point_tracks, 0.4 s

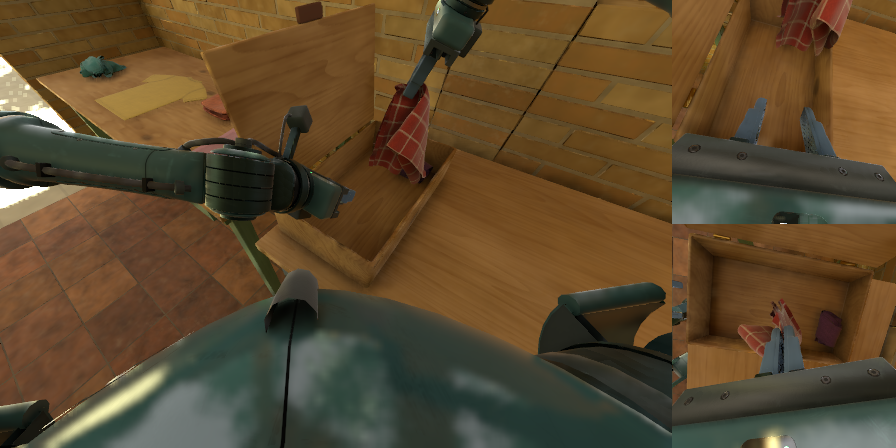R 141 -253 418, -28 43 86, 25 -83 50, 3. L 1 -64 410, 47 -11 88, 80 48 -37, 44. Base. Head -8 52. Camera 491, 0 -61 -79
0: (458.7, 6.4, 0.315)
1: (409.9, 90.8, 0.412)
2: (410.9, 84.3, 0.424)
10: (294.5, 185.7, 0.305)
11: (350.2, 195.6, 0.398)
12: (322.1, 181.0, 0.421)
base: (0.000, 0.000, 0.000)
head: (-0.140, 0.908)

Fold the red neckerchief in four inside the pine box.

0: (459.4, 5.5, 0.311)
1: (411.2, 90.6, 0.410)
2: (410.3, 84.0, 0.419)
10: (295.8, 186.3, 0.312)
11: (351.5, 192.5, 0.403)
12: (323.7, 178.2, 0.427)
